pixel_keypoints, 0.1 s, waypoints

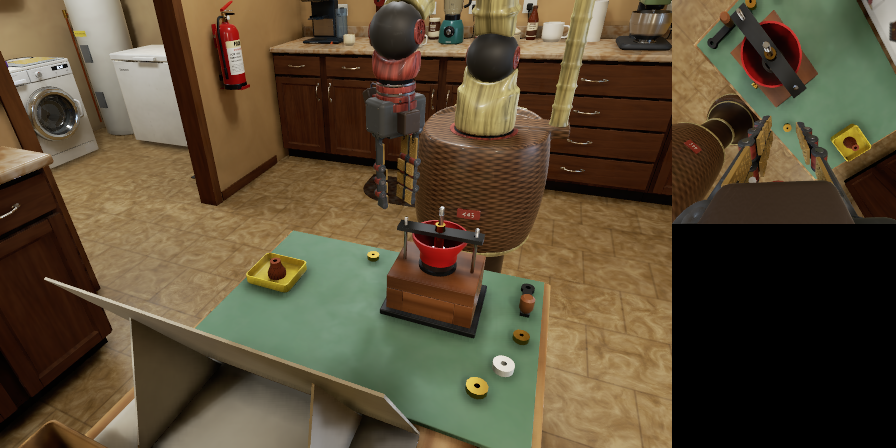R 109 -57 799, 6 86 51, -87 29 -39, 39. Camera 1399, -5 -86 -51

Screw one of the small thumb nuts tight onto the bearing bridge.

R539397585554478569525483589
